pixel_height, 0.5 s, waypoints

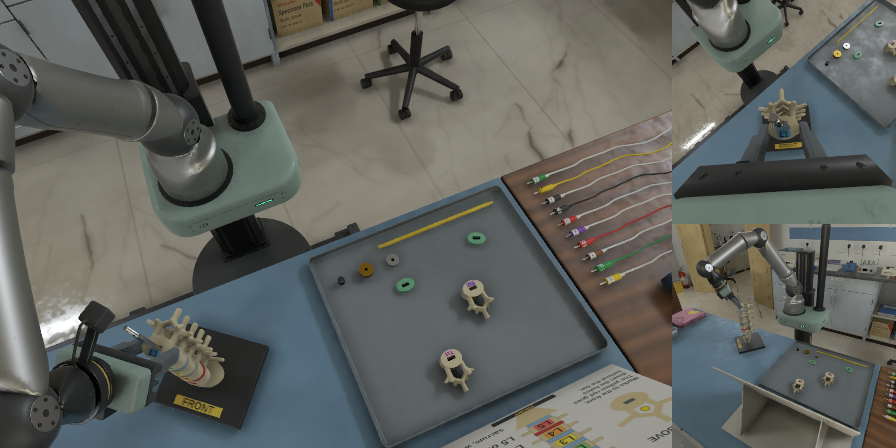R -297 647 166, 15 85 50, 96 0 -29, 43. Base. Camera 904, -6 87 48, 100 7 0

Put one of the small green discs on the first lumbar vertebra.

R151353258500500500513 B500500500
